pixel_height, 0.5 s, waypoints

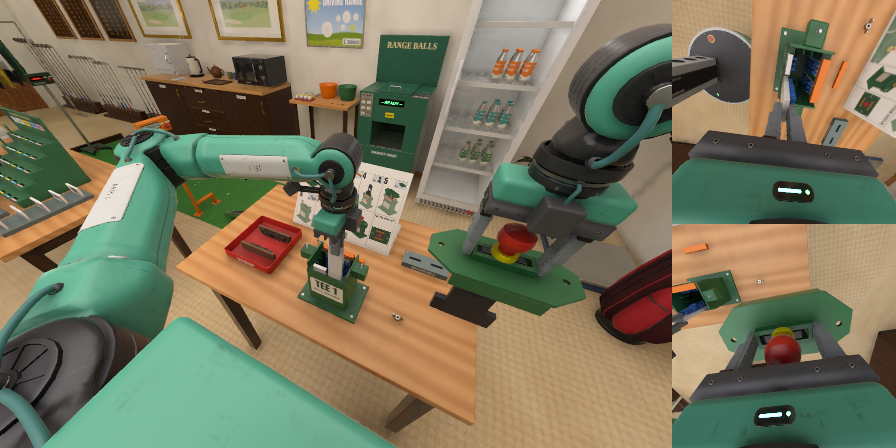R 238 245 206, 0 100 0, 90 0 -43, 80. L 2 375 337, -1 100 0, 43 0 90, 9. Base. Head 26 42. Camera 639, 0 67 74, 100 0 0

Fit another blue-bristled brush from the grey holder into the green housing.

R504253396500500500490 L335269181500500499491 B500500500
